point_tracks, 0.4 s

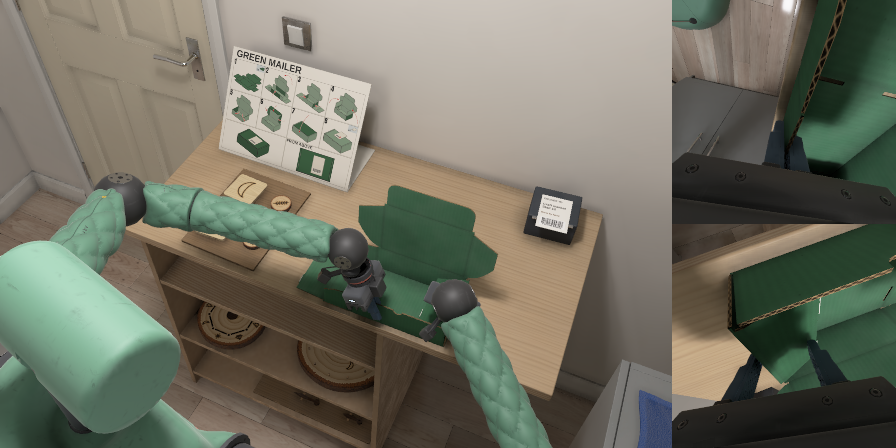R 258 177 1480, 13 12 98, -89 -42 17, 60. L 94 204 1498, 34 73 60, 43 -68 59, 3. Base. Camera 2172, -2 -67 -75
0: (451.3, 301.0, 1.361)
1: (465.1, 308.8, 1.473)
2: (432.6, 293.4, 1.486)
10: (359.7, 276.4, 1.427)
11: (378.1, 308.2, 1.505)
12: (374.2, 315.8, 1.492)
base: (0.000, 0.000, 0.000)

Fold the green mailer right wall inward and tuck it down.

0: (449.5, 295.1, 1.404)
1: (467.8, 304.7, 1.509)
2: (438.4, 293.7, 1.529)
10: (360.1, 276.4, 1.428)
11: (377.9, 308.9, 1.505)
12: (374.4, 315.5, 1.493)
